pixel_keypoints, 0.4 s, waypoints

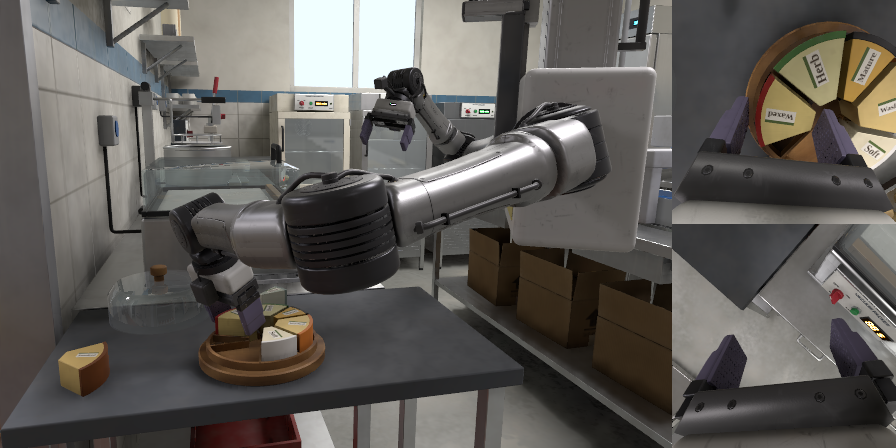R 118 -207 1262, -34 89 -30, -90 -21 39, 94. L -162 149 832, 20 87 45, 79 13 -60, 72. Base. Camera 1249, 1 -98 -20

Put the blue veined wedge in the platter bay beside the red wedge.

R561314500 L382502509424603517381589504 B500500500
